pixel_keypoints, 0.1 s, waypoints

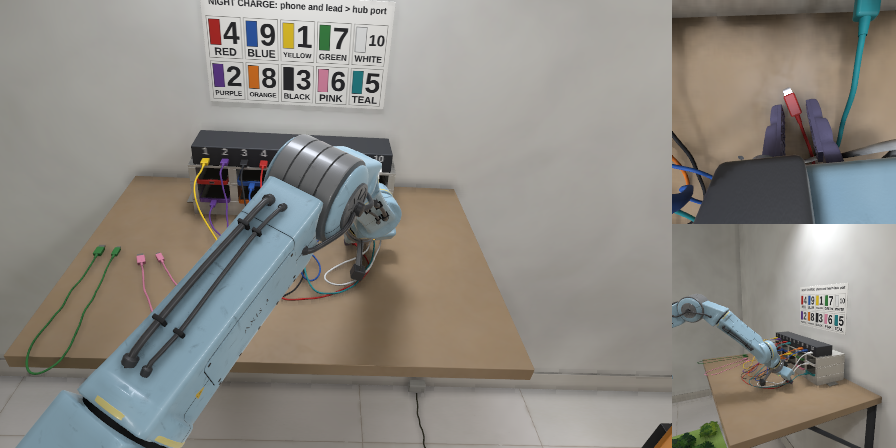R 31 36 1007, -19 31 93, 97 -10 23, 23. Camera 609, 5 -83 -56

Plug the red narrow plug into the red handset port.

R527498501509524504517523498
